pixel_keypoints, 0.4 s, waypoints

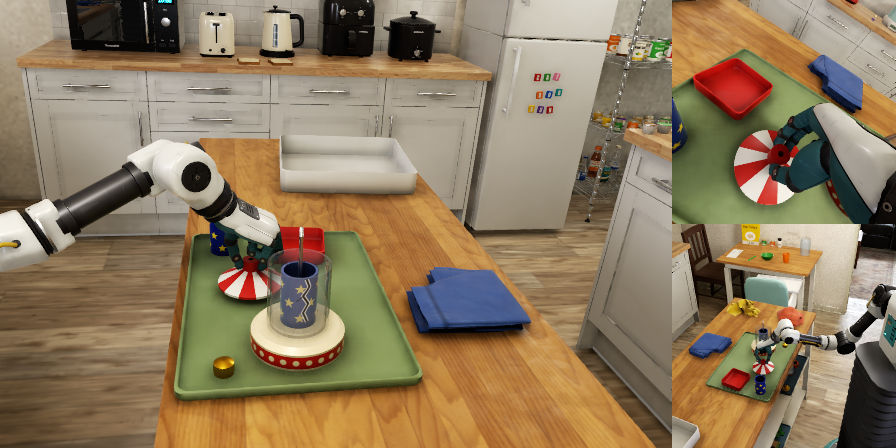R -142 63 990, -12 79 60, 96 -6 28, 20, tips 15 26 124, 24 61 125, 6 61 126, -10 42 56, -22 42 51. Base. Camera 535, 6 -91 -41

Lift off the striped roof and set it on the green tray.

R418473503402560502429556504t500498500i500502500m500502500r500499500l501499500 B500500500
